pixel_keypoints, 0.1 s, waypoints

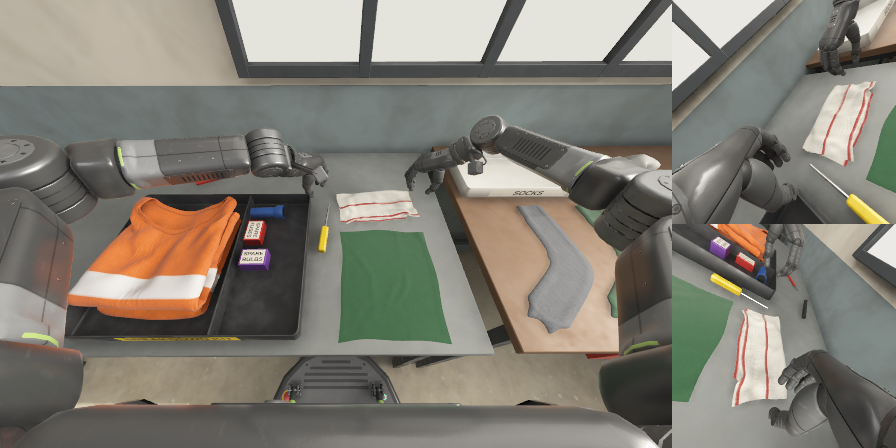R 259 -110 690, 0 60 80, -92 -32 24, 33, tips 15 23 125, 21 71 126, 4 71 125, -13 72 122, -28 74 109. L -55 -101 621, 5 52 85, -48 76 -44, 30, tips 15 -24 125, 21 -69 125, 4 -69 125, -12 -69 122, -27 -71 109. Base. Head 0 50. Camera 560, 0 -60 -80

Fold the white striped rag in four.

R595399510592449512572445504t500500500i500500500m500500500r500500500l500500500 L462388490465451492477429495t500500500i500499501m500499501r500500500l499499500 B500499500 E503499
